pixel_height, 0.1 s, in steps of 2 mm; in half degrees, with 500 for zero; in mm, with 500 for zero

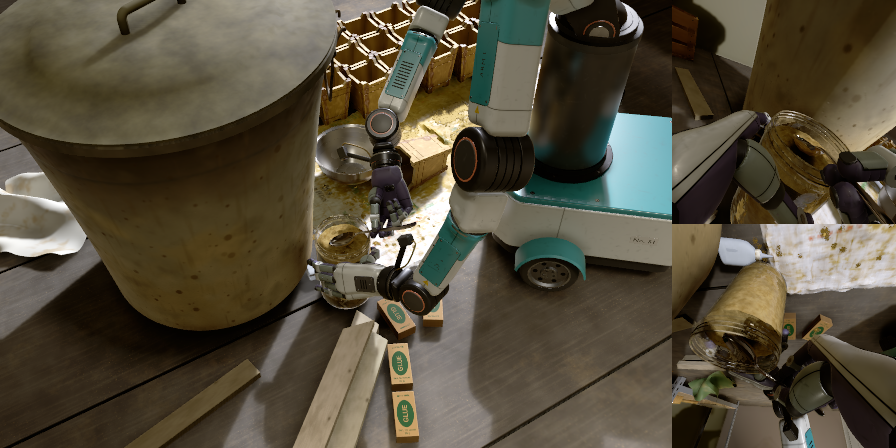R 35 1002 932, -22 -8 -97, 33 93 -15, 0, tips 15 41 121, 24 54 121, 6 55 122, -8 29 64, -17 31 56. L -35 1078 932, -24 43 87, 96 0 27, 93, tips 11 16 119, 22 -114 112, 4 -102 122, -12 -97 119, -28 -112 91. Camera 1204, -3 72 69, 100 4 0

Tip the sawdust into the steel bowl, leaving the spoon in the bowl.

R378229099503495517500t502511496i499495498m500496498r500500499l500500501 L341256063500500500500t499497501i500499500m500501500r500504501l500500500
